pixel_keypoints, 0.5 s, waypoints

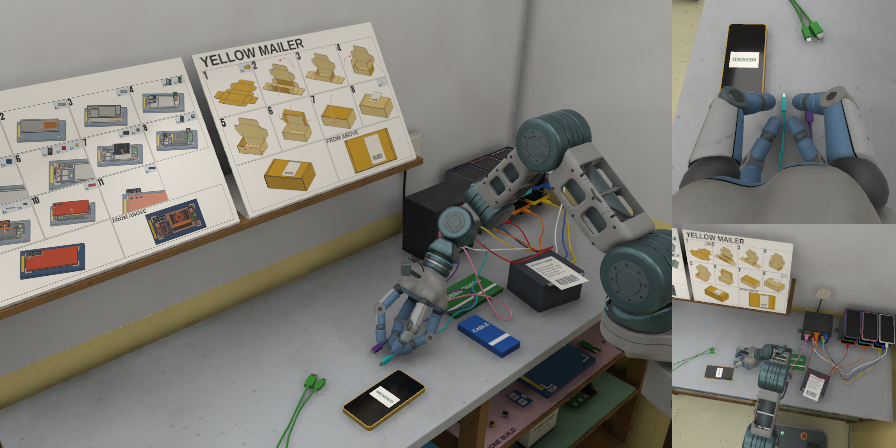R 118 234 1299, -48 87 -7, -11 2 99, 27, tips 0 -28 157, 28 0 157, 0 18 157, -18 0 157. Base. Camera 854, -1 -88 -47

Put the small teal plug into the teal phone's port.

R585604502560688501554681505t500500500i501500500m500505503r495500503 B499500500
